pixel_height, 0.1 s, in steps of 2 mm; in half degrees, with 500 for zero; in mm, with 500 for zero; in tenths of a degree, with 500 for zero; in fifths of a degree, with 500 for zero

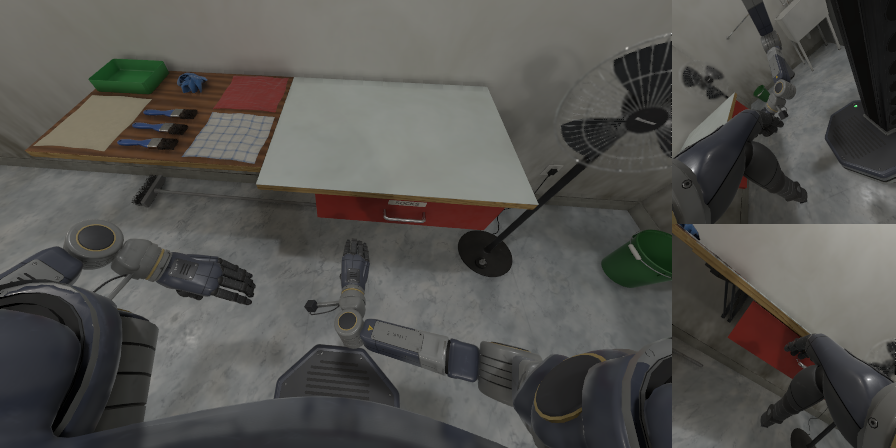R 40 711 324, 5 81 58, 8 -59 81, 96, tips 15 -12 123, 21 106 124, 4 107 125, -12 107 121, -28 104 102. L -245 540 161, 14 99 -1, -99 14 8, 96, tips 15 12 123, 21 -106 124, 4 -106 126, -13 -107 122, -28 -104 102. Base. Head 5 57. Camera 1432, 0 84 54, 100 0 0

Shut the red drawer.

done
